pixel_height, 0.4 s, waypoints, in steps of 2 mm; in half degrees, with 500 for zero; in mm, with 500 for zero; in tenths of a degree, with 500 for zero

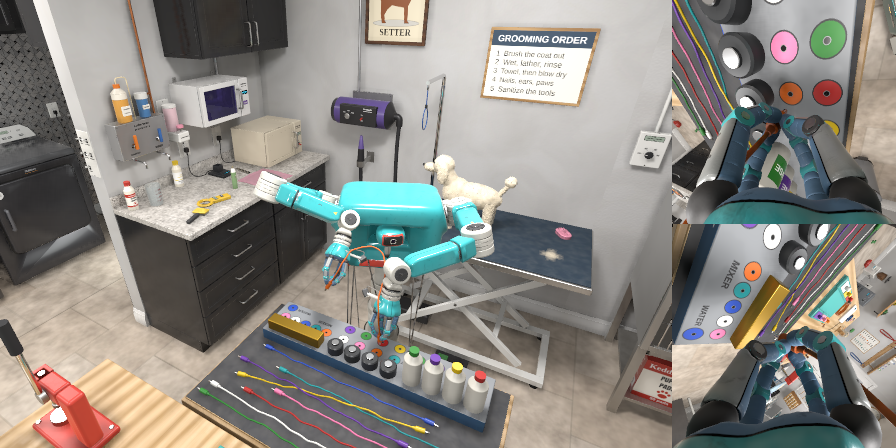R -27 796 1051, -30 72 -63, -46 -69 -56, 2, tips 0 0 121, 13 0 122, 0 15 123, -6 0 125. L 133 901 916, -21 94 -28, -13 26 96, 4, tips 0 2 122, 12 0 121, 0 -16 122, -6 0 122. Base. Camera 1923, 0 48 88, 100 1 0

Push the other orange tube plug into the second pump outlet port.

R329302525488512467498t500522482i467500473m497466473r538500464 L379336509500501500496t500470471i468493474m495542454r539500454 B500500500
